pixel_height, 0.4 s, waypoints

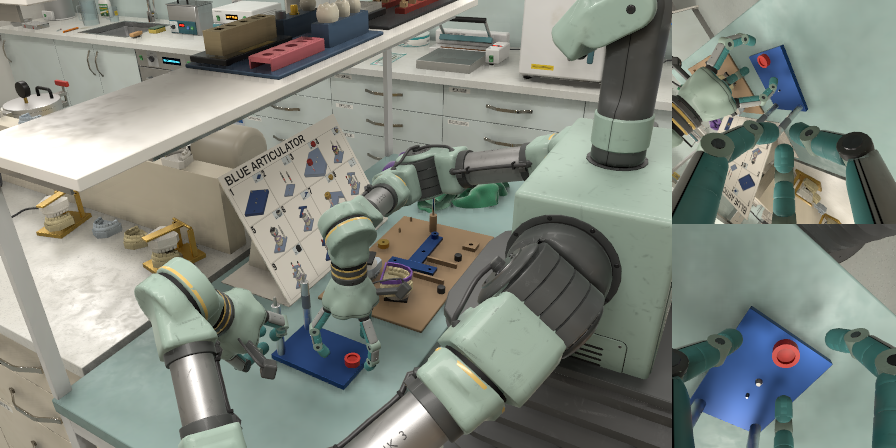R -12 716 847, -1 100 -2, -46 -2 -89, 81, tips 0 -49 146, 42 24 147, -42 24 146. L -139 578 716, 27 74 61, -31 67 -68, 12, tips 0 14 147, 12 -7 146, -12 -7 147. Base. Camera 763, -3 48 88, 100 6 0

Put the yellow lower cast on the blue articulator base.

R363317071501447501501t500500500i500500500m500500500 L264336185500500500501t500501500i500500500m500500500 B500500500
